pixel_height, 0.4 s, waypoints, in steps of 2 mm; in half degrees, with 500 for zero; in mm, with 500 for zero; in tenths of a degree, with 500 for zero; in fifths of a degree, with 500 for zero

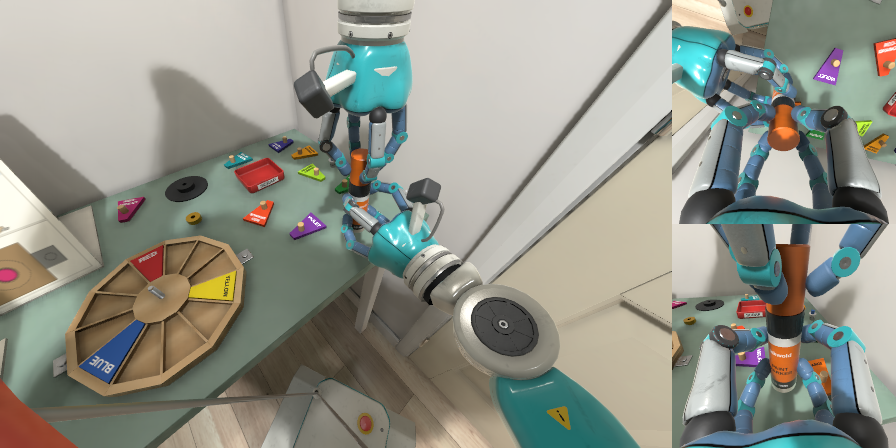R 35 234 242, -49 12 86, 67 69 28, 36, tips 0 -24 122, 25 0 122, 0 25 122, -25 0 122. L 32 165 247, 1 100 0, -98 1 -21, 26, tips 0 19 123, 20 0 123, 0 -20 123, -20 0 123. Base. Head 23 49. Camera 1108, 0 75 66, 100 0 0

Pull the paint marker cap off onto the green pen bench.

R358205437500500500485t500522488i468501481m501467480r533501480 L361160474500500500480t500474482i463500473m500537473r536500473 B500500500
